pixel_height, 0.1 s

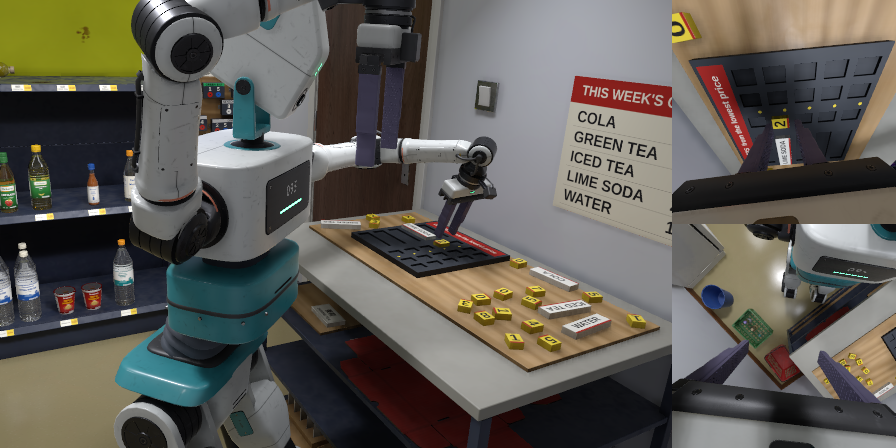R 68 160 840, 0 100 0, 31 0 95, 128. L 326 509 1534, -19 92 34, -84 3 -54, 40. Base. Camera 584, 2 31 95, 100 -5 0

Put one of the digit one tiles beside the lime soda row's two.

R377147424 L451233081497488493500
